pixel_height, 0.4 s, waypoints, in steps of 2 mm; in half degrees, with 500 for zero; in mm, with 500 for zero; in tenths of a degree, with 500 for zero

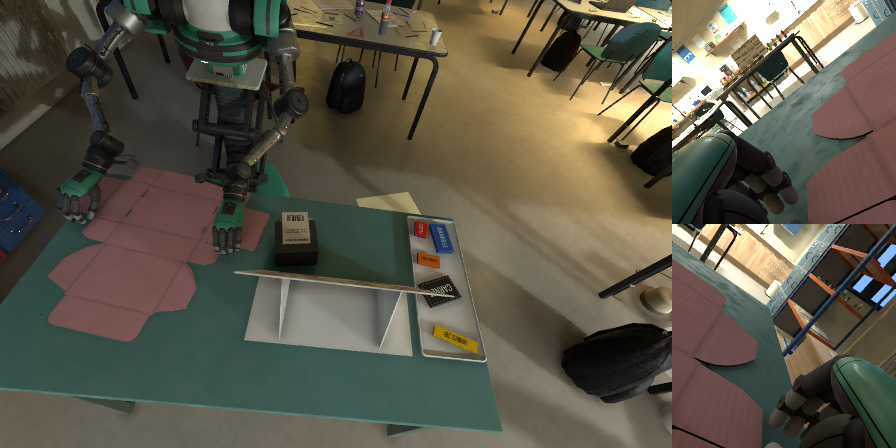R -627 759 552, -12 91 -40, -29 -42 -86, 12, tips 15 36 123, 21 63 125, 4 63 125, -12 63 122, -28 66 109. L -226 758 480, -2 91 -41, 4 41 91, 12, tips 16 -35 124, 21 -62 125, 4 -63 126, -12 -63 122, -28 -65 109. Base. Camera 1557, 10 78 62, 99 -13 0

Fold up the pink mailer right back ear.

R092210397501496500514t500486503i500500500m500500500r500500500l500500500 L229236397501496500516t500516502i500500500m500500499r500500500l500500500
